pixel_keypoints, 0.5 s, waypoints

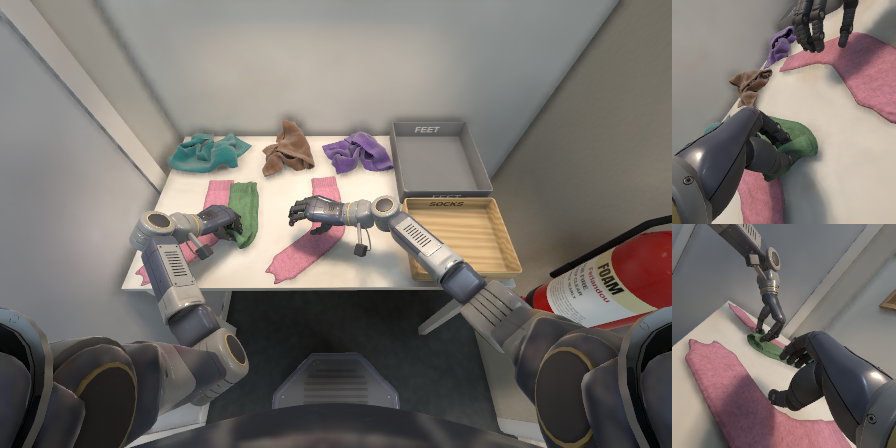R -89 7 754, -56 34 76, -80 -45 -39, 50, tips 15 14 125, 21 79 126, 4 79 125, -13 80 122, -27 82 110. L -292 27 785, 7 43 90, -56 76 -33, 6, tips 15 -35 125, 22 -56 127, 4 -56 126, -13 -51 122, -28 -50 109. Base. Head 0 58. Camera 1509, 0 -53 -85

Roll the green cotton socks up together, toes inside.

R490478501476510499457495503t500500500m500500500l500500500 L385465488395512472400505474t501481494i498511496m500506498r501504498l500500500 B501500500 E501499
